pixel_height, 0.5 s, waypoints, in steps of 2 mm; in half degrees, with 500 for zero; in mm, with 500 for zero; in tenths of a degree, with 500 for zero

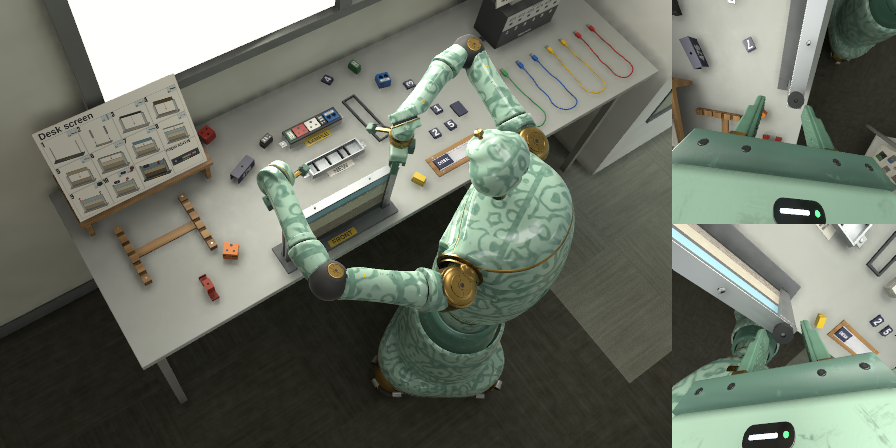R 295 1640 1065, 1 100 0, 9 -1 100, 46. L -18 1597 875, 11 98 16, 51 8 -86, 52. Base. Camera 2642, 7 88 46, 100 -8 0

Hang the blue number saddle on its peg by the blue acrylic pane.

R394159508499402501500 L280203526513480489500 B500500500
